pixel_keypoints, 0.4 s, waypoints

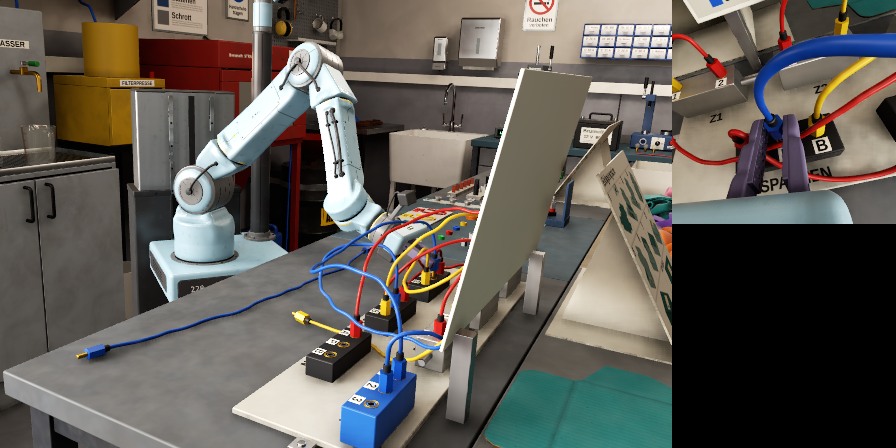R 169 68 1100, 74 53 -41, -57 18 -80, 15. Camera 393, 4 -97 -24

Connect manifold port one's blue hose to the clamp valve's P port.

R541507502594558496588561507
